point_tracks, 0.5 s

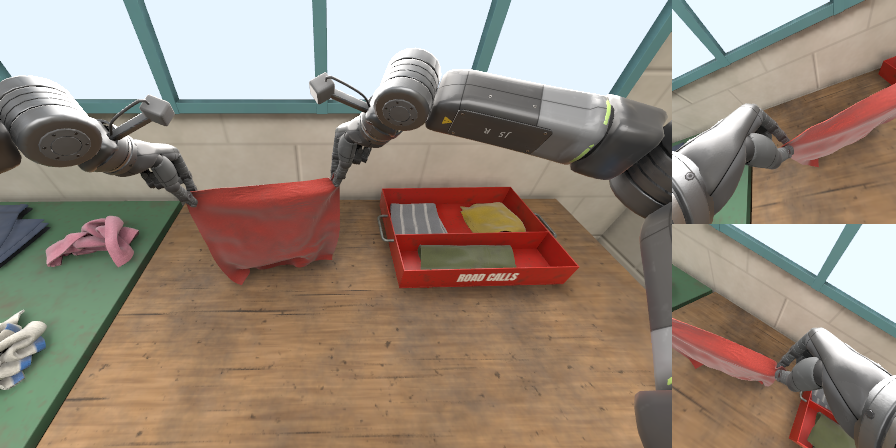R 1 -90 533, -28 74 61, -18 -66 73, 0, tips 14 40 125, 17 54 126, 7 45 63, -10 43 56, -22 42 51. L -263 -48 506, 25 69 68, 18 66 -73, 0, tips 16 -40 124, 16 -54 125, 7 -45 63, -10 -43 56, -22 -42 51. Base. Head -10 40. Camera 1386, 1 -74 -68
0: (355.8, 114.9, 0.460)
1: (336.3, 179.1, 0.526)
2: (334.5, 173.4, 0.540)
3: (0.014, 0.040, 0.125)
4: (0.017, 0.054, 0.126)
5: (0.007, 0.045, 0.063)
6: (-0.010, 0.043, 0.056)
7: (-0.022, 0.042, 0.051)
10: (143.2, 137.7, 0.424)
11: (189.5, 200.0, 0.499)
12: (191.7, 193.5, 0.513)
13: (0.016, -0.040, 0.124)
14: (0.016, -0.054, 0.125)
15: (0.007, -0.045, 0.063)
16: (-0.010, -0.043, 0.056)
17: (-0.022, -0.042, 0.051)
base: (0.000, 0.000, 0.000)
head: (-0.173, 0.700)

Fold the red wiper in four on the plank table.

0: (360.0, 131.1, 0.446)
1: (340.0, 196.1, 0.508)
2: (337.9, 190.1, 0.523)
3: (0.016, 0.051, 0.121)
4: (0.018, 0.044, 0.122)
6: (-0.010, 0.044, 0.056)
7: (-0.021, 0.042, 0.051)
10: (139.5, 156.8, 0.410)
11: (187.6, 219.0, 0.482)
12: (190.0, 212.0, 0.497)
13: (0.016, -0.048, 0.121)
14: (0.017, -0.047, 0.122)
